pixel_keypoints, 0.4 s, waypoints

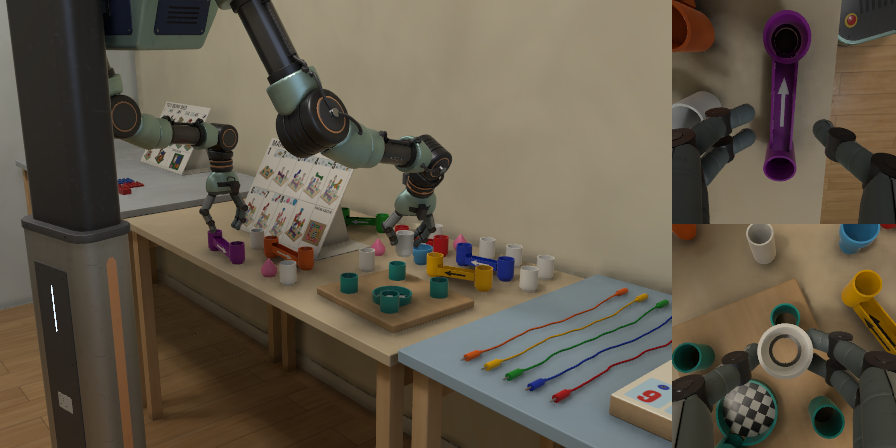R 155 33 1537, -13 71 69, 96 -8 27, 32, tips 0 -25 145, 12 25 146, -12 24 146. L -296 3 1825, 1 97 26, -83 15 -53, 48, tips 0 33 145, 12 -32 146, -12 -32 146. Base. Camera 566, -1 -96 -26

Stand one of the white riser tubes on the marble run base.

R572469530554527529569525527t500511497i500492498m500491498 L386434500376503499402496501t500500500i500500501m500500501
